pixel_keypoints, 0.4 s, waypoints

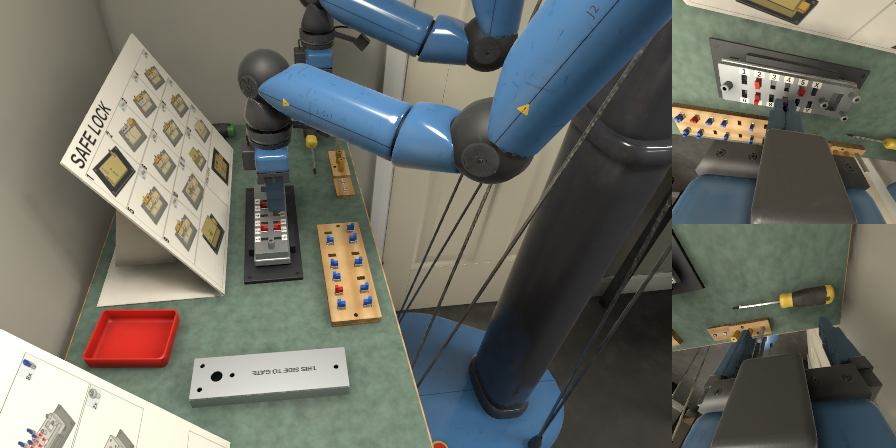R -39 -258 978, -2 74 67, -13 -66 74, 94. L -103 -39 791, -2 74 67, -13 -66 74, 5. Base. Camera 575, 2 -74 -67

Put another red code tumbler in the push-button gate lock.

R481233500 L435387514440469510440480515 B500500500
